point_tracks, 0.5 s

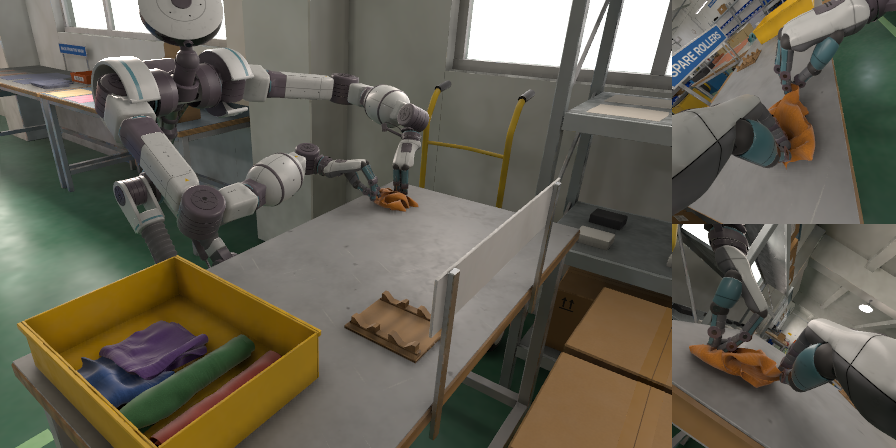R 118 -95 1557, 58 82 2, 66 -45 -60, 0, tips 18 58 151, 27 67 155, 5 59 154. L 218 -117 1657, -1 91 42, 20 -41 89, 0, tips 21 -53 154, 28 -70 155, 5 -62 154. Base. Camera 1465, 1 -91 -42
0: (350.3, 162.9, 1.555)
1: (369.7, 195.0, 1.563)
2: (374.1, 191.9, 1.551)
3: (0.018, 0.058, 0.151)
4: (0.027, 0.067, 0.155)
5: (0.005, 0.059, 0.154)
10: (401.2, 154.9, 1.607)
11: (399.1, 187.9, 1.666)
12: (398.6, 189.9, 1.648)
13: (0.021, -0.053, 0.154)
14: (0.028, -0.070, 0.155)
15: (0.005, -0.062, 0.154)
base: (0.000, 0.000, 0.000)

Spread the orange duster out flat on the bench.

0: (350.1, 152.0, 1.528)
1: (368.4, 185.5, 1.541)
2: (373.0, 182.6, 1.529)
3: (0.025, 0.081, 0.140)
4: (0.029, 0.046, 0.146)
5: (0.007, 0.051, 0.150)
10: (403.7, 142.7, 1.594)
11: (401.3, 176.4, 1.653)
12: (401.3, 178.3, 1.635)
13: (0.025, -0.084, 0.140)
14: (0.029, -0.049, 0.146)
15: (0.006, -0.053, 0.149)
